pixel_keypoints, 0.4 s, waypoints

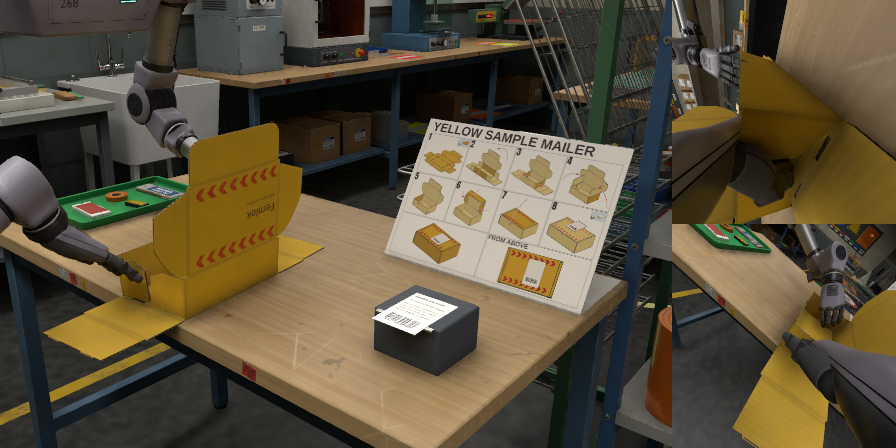R -421 121 1118, -8 97 22, 57 -14 81, 29, tips 56 104 74, 30 143 97, 5 153 102, -20 145 98, -44 122 85. L -170 74 1352, 60 80 -7, 52 -31 80, 0, tips 16 -42 122, 21 -55 124, 5 -52 124, -11 -51 122, -29 -52 109. Base. Camera 1342, 0 -94 -33

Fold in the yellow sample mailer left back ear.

R272493526261604521283592528t500500500i500498502m500500499r500500500l500500500 L377488503416558503409564503t503476488i499515494m500506497r500499500l500500500 B500500500
